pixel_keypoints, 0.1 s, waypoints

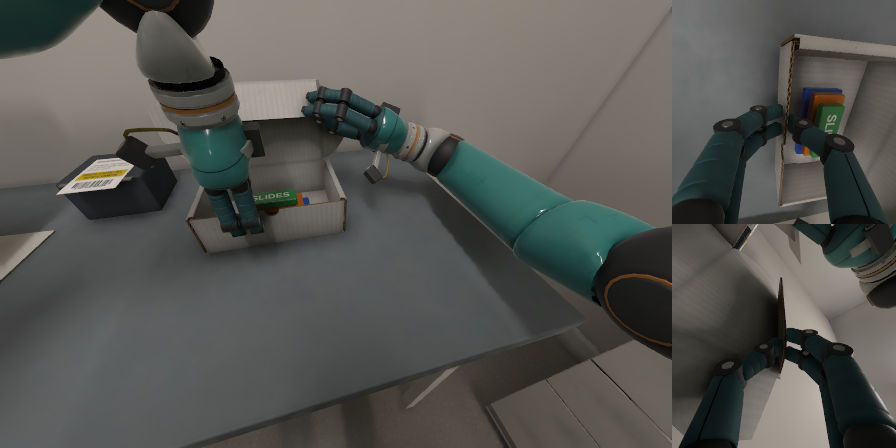R -33 -176 341, -95 -25 -21, 20 4 -98, 0, tips 0 -8 145, 12 8 147, -12 5 146. L -122 -8 315, -4 61 79, -23 -78 59, 0, tips 0 7 145, 12 -8 146, -12 -8 146. Base. Head -14 42. Camera 1024, 0 -74 -67

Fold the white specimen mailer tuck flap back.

R547368518477332516479324504t500523486i500476488m500486492 L381375499t500477486i500518492m500518491 B500500500 E504500
